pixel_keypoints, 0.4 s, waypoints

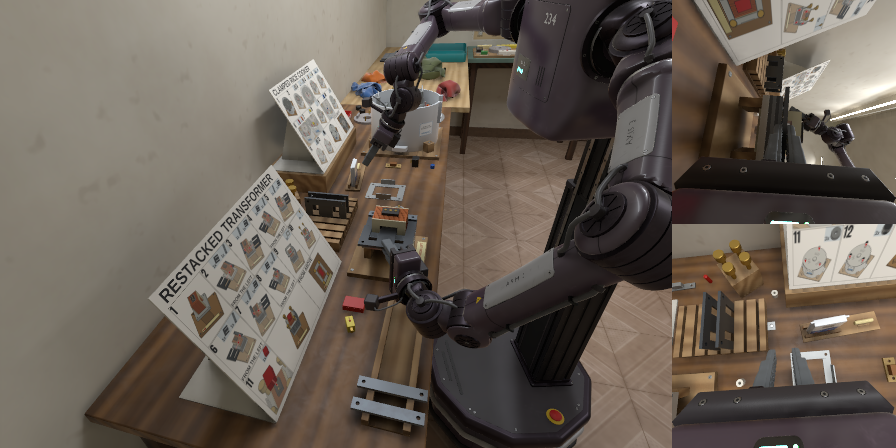R 95 -194 1121, -43 66 62, 26 -56 78, 22. L 114 51 836, -25 -53 81, -5 -83 -56, 6. Base. Camera 629, -6 -82 -57

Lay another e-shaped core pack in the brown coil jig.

R551353500 L572580511551523512551533507 B500500500
